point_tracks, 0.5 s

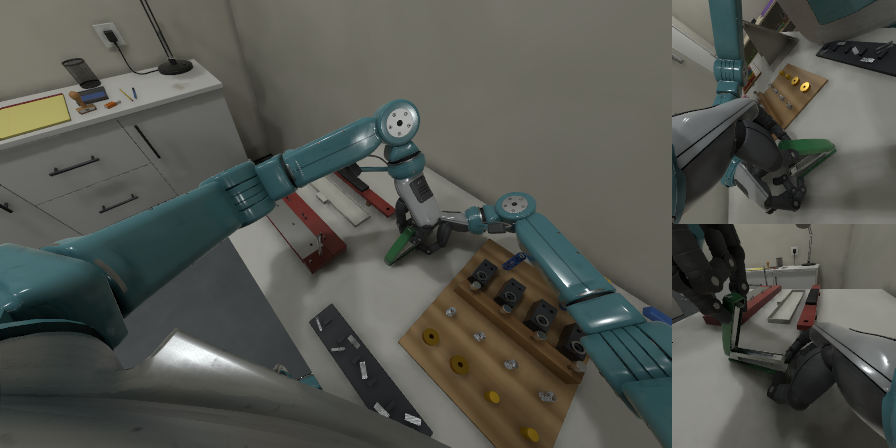R 193 55 569, -57 76 32, -59 -65 48, 8, tips 18 30 106, 18 63 108, 6 43 64. L 154 21 473, 6 56 82, -58 -65 49, 4, tips 17 -33 124, 16 -60 125, 7 -45 63. Base. Camera 487, 0 -60 -80
0: (445.6, 207.9, 0.530)
1: (415.4, 248.5, 0.562)
2: (407.1, 240.9, 0.575)
3: (0.018, 0.030, 0.106)
4: (0.018, 0.063, 0.108)
5: (0.006, 0.043, 0.064)
10: (423.1, 195.1, 0.374)
11: (403.9, 229.2, 0.479)
12: (412.3, 236.8, 0.467)
13: (0.017, -0.033, 0.124)
14: (0.016, -0.060, 0.125)
15: (0.007, -0.045, 0.063)
base: (0.000, 0.000, 0.000)

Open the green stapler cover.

0: (445.7, 208.1, 0.531)
1: (414.3, 247.6, 0.564)
2: (408.4, 242.1, 0.574)
3: (0.019, 0.039, 0.102)
4: (0.020, 0.052, 0.103)
5: (0.006, 0.044, 0.063)
10: (404.0, 206.4, 0.356)
11: (385.7, 242.3, 0.457)
12: (392.7, 249.2, 0.447)
13: (0.019, -0.051, 0.118)
14: (0.018, -0.043, 0.118)
15: (0.007, -0.045, 0.064)
